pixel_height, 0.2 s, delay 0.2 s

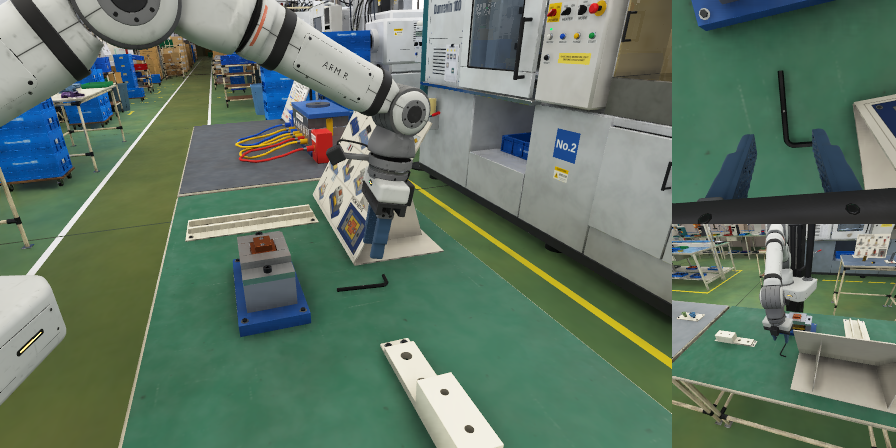R 51 318 632, -18 98 -3, -14 0 99, 46. Base. Camera 405, -2 40 91, 100 4 0

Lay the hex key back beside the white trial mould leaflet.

R374214140503500479524
